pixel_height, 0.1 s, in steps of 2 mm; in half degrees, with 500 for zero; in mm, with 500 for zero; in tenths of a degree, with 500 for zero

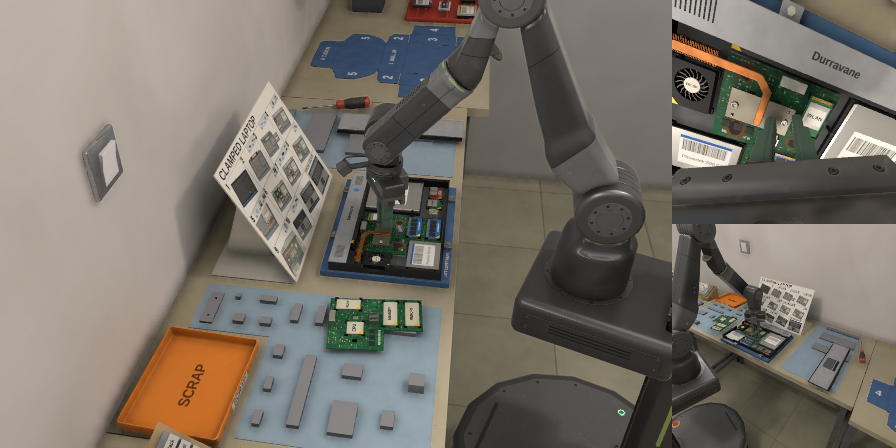R 82 897 1194, 0 100 0, -28 0 96, 17. Base. Camera 1744, -1 60 80, 100 2 0

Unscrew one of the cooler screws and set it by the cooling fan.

R384219423500533500500 B500500500
